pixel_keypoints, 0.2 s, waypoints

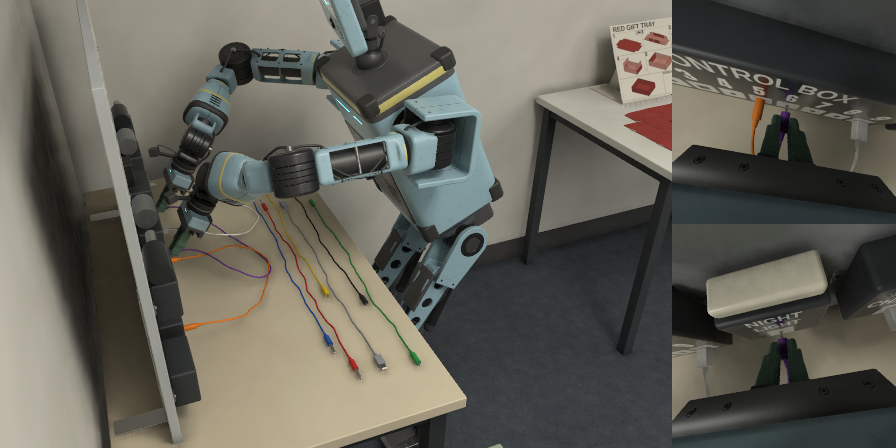R -484 -50 1843, -52 81 26, -35 -48 80, 12. L -401 61 1662, -52 81 27, -35 -49 80, 11. Base. Camera 1007, -3 -85 -53

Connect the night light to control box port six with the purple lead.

R341419499321476501321471496 L356478498334533495335540500 B500500500
